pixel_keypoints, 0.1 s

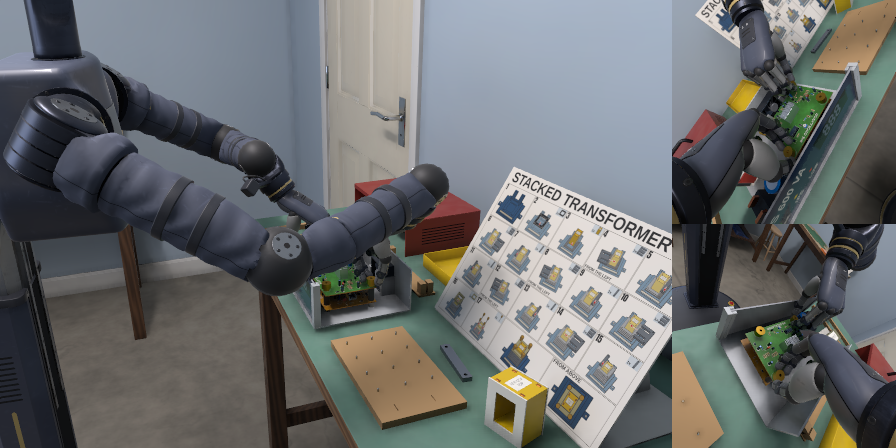R 66 97 1127, 2 93 37, -75 -23 62, 14, tips 15 31 125, 23 60 126, 6 59 125, -10 40 66, -21 39 59. L -52 66 1210, 1 93 36, -98 -6 18, 17, tips 15 -29 124, 24 -63 126, 6 -59 125, -10 -40 66, -21 -39 59. Base. Camera 1397, -2 -93 -37

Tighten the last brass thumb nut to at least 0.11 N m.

R534487501537579503530574497t501514496i499496498m500497498r500501497l500500498 L472464500468547500478549500t502486496i499507498m500503497r500500497l500500498 B500500500
